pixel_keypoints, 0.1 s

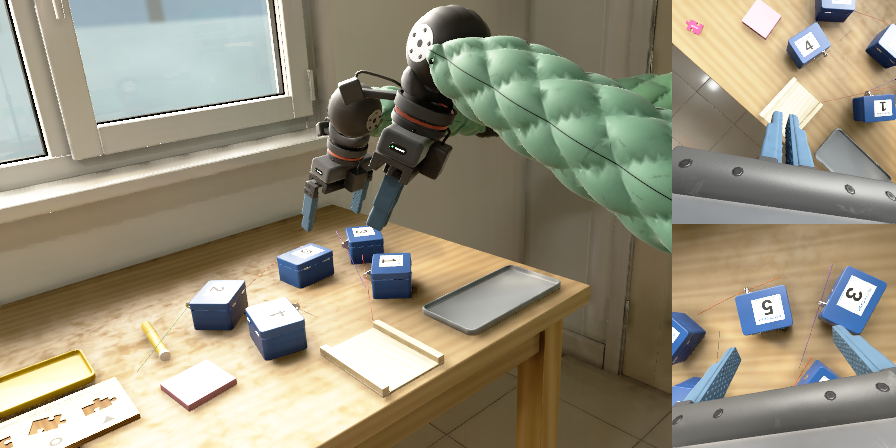R -6 -18 1016, -17 80 57, 74 -28 62, 110. L 53 -9 674, -31 83 46, 38 -34 86, 6. Camera 448, -9 -94 -33

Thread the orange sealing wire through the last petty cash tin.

R515389493474490492529460495 L579354500545482503538494497
